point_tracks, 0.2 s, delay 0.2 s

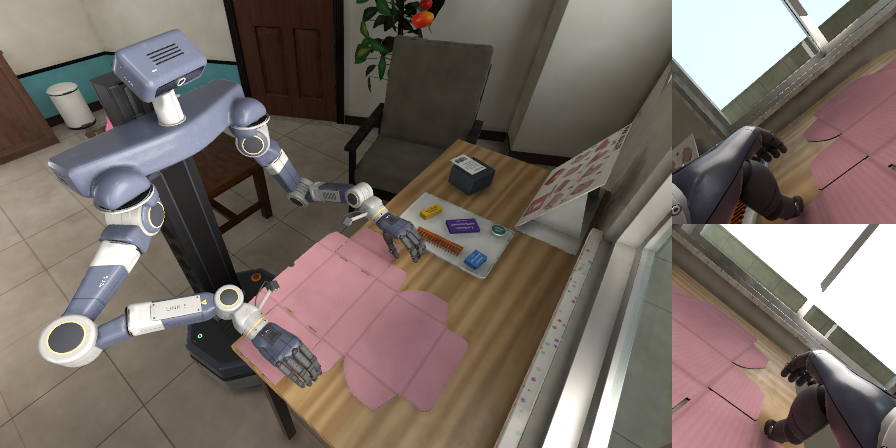R -73 338 809, 46 81 36, 68 -5 -73, 64, tips 15 8 125, 21 87 126, 4 87 125, -12 88 122, -27 90 109. L 211 97 1046, 40 86 31, -57 -2 82, 64, tips 15 -8 124, 21 -87 126, 4 -88 125, -12 -88 122, -27 -90 109. Base. Camera 1621, -2 -71 -70
0: (277.6, 330.8, 0.766)
1: (293.4, 362.1, 0.840)
2: (315.2, 371.2, 0.778)
3: (0.015, 0.008, 0.125)
4: (0.021, 0.087, 0.126)
5: (0.004, 0.087, 0.125)
6: (-0.012, 0.088, 0.122)
7: (-0.027, 0.090, 0.109)
10: (390.4, 220.8, 1.009)
11: (394.5, 253.6, 1.080)
12: (415.0, 256.3, 1.011)
13: (0.015, -0.008, 0.124)
14: (0.021, -0.087, 0.126)
15: (0.004, -0.088, 0.125)
16: (-0.012, -0.088, 0.122)
17: (-0.027, -0.090, 0.109)
base: (0.000, 0.000, 0.000)

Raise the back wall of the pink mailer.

0: (271.4, 323.2, 0.775)
1: (281.9, 351.6, 0.861)
2: (307.3, 363.7, 0.795)
3: (0.015, -0.002, 0.124)
4: (0.021, 0.088, 0.126)
5: (0.004, 0.088, 0.125)
10: (384.1, 216.7, 1.016)
11: (383.6, 247.4, 1.100)
12: (406.7, 253.0, 1.027)
13: (0.015, 0.002, 0.123)
14: (0.021, -0.088, 0.126)
